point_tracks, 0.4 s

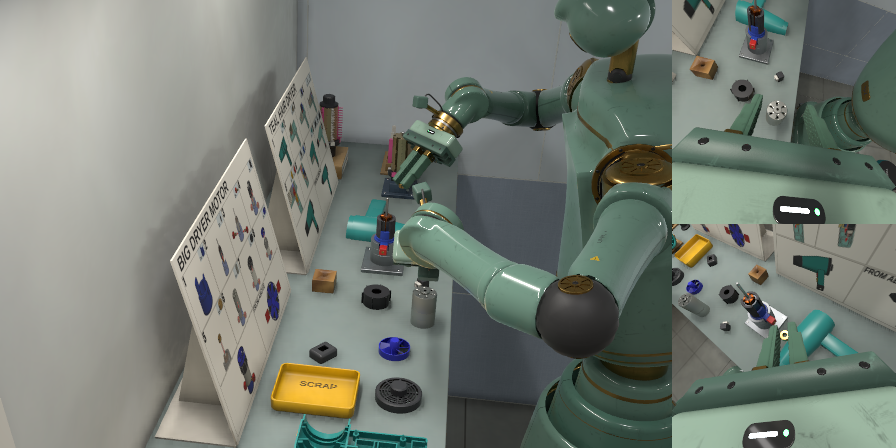R 133 -87 1742, -62 77 -13, -62 -38 69, 12. L 154 61 1447, 9 22 97, 99 8 -11, 58. Base. Camera 851, 3 -89 -46
0: (439.1, 132.8, 1.757)
1: (407.8, 181.9, 1.731)
2: (397.0, 176.2, 1.753)
10: (429.5, 246.5, 1.330)
11: (452.4, 262.3, 1.443)
12: (404.8, 258.5, 1.451)
base: (0.000, 0.000, 0.000)

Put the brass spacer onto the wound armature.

0: (427.3, 127.6, 1.686)
1: (401.1, 180.5, 1.652)
2: (392.5, 177.5, 1.663)
10: (429.6, 246.6, 1.330)
11: (452.5, 262.3, 1.442)
12: (404.9, 258.5, 1.451)
